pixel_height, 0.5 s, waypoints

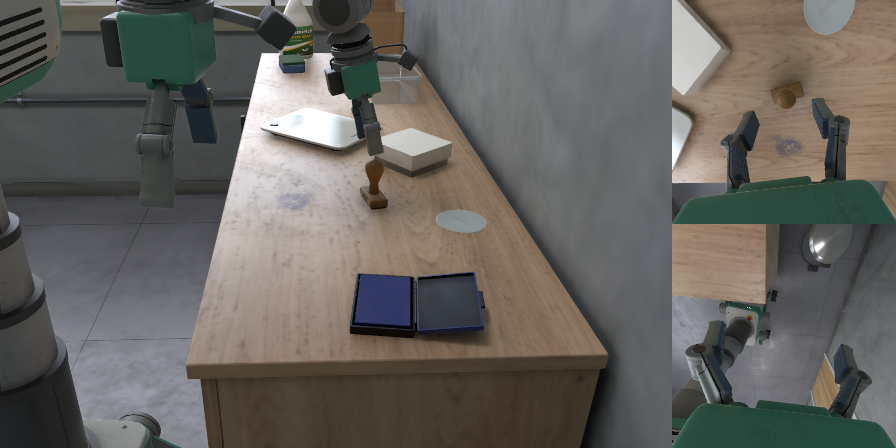R -125 211 491, 0 100 0, -8 0 -100, 116. L 56 357 964, 20 98 4, 19 0 -98, 66. Base. Camera 468, 0 47 88, 100 -1 0

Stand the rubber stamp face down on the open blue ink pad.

R184170256 L374170057500500500487 B500500500
